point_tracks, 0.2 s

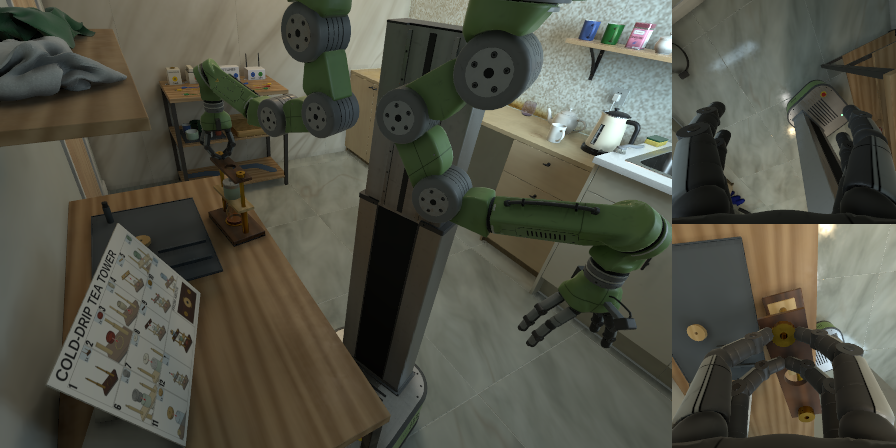R -389 -233 1226, -6 82 57, 91 -20 38, 21, tips 18 -18 147, 18 18 146, -18 7 142, -18 -6 142. L 448 215 715, -7 82 57, -100 -4 -6, 126, tips 18 74 147, 18 -74 147, -18 -74 147, -18 74 147. Base. Camera 791, 7 -82 -57
0: (214.6, 118.3, 1.157)
1: (212.9, 154.2, 1.218)
2: (225.3, 152.7, 1.233)
3: (0.018, -0.018, 0.147)
4: (0.018, 0.018, 0.146)
5: (-0.018, 0.007, 0.142)
6: (-0.018, -0.006, 0.142)
10: (592.5, 288.9, 0.647)
11: (527.9, 332.1, 0.711)
12: (599.4, 333.4, 0.720)
13: (0.018, 0.074, 0.147)
14: (0.018, -0.074, 0.147)
15: (-0.018, -0.074, 0.147)
16: (-0.018, 0.074, 0.147)
base: (0.000, 0.000, 0.000)

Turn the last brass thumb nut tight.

0: (211.8, 118.3, 1.156)
1: (212.6, 153.2, 1.224)
2: (220.3, 153.9, 1.224)
3: (0.019, -0.006, 0.142)
4: (0.018, 0.001, 0.140)
5: (-0.018, 0.004, 0.141)
6: (-0.018, -0.002, 0.140)
10: (592.6, 288.9, 0.647)
11: (527.9, 332.1, 0.711)
12: (599.4, 333.4, 0.720)
